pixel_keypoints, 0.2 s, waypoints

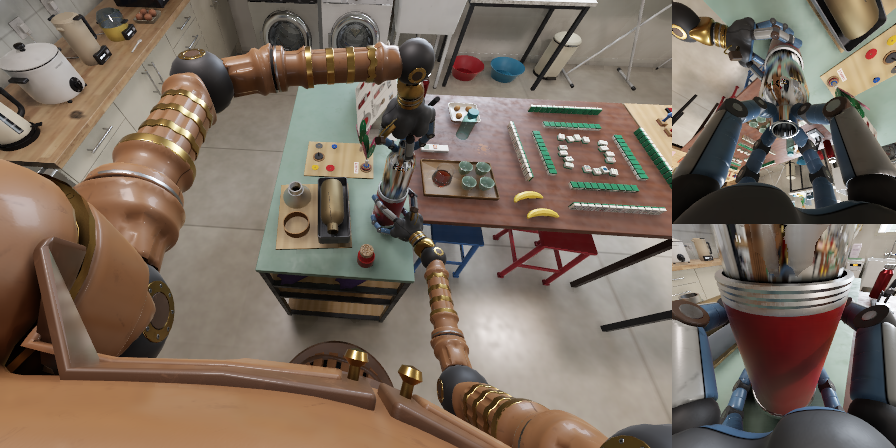R 206 -80 1082, -42 -69 58, 69 17 71, 145, tips 0 -85 179, 78 4 179, 5 80 179, -81 -4 179. L 206 -231 818, 17 35 92, -98 8 16, 34, tips 0 28 178, 28 0 179, 0 -26 178, -28 1 178. Base. Head 16 59. Camera 982, 0 -51 -86

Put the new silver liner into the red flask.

R568500501540462505561474495t502516500i474481497m480473497r526519497 L572343500562386499574382505t500481489i469501482m498528484r528499484 B500500500
